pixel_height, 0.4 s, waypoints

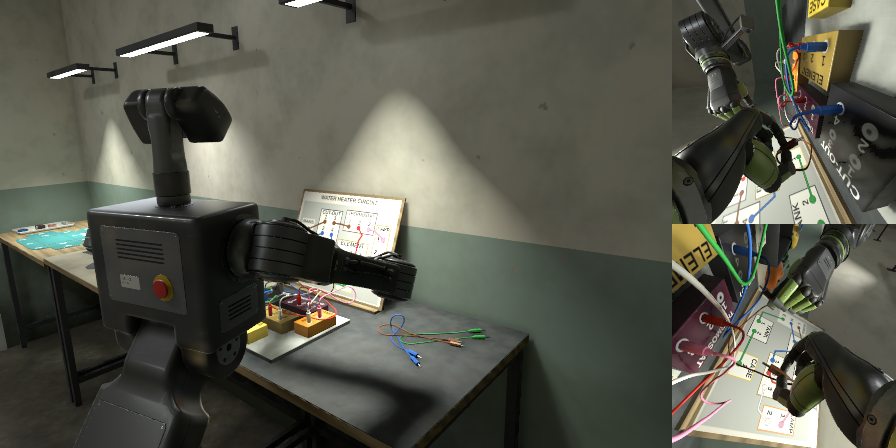R -66 395 1294, 69 43 57, -59 -10 80, 1, tips 18 33 107, 19 53 110, 7 45 63, -10 43 56, -22 42 51. L -170 453 1366, 71 61 36, -53 12 84, 1, tips 20 -34 106, 20 -55 108, 6 -45 63, -10 -43 56, -22 -42 51. Base. Camera 564, -1 21 98, 100 4 0

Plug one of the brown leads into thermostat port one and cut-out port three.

R318264162500500500499t501509495i503486490m500499500r500500500l500500500 L287283081500500500499t499490495i501508495m500500500r500501500l500500500 B500500500
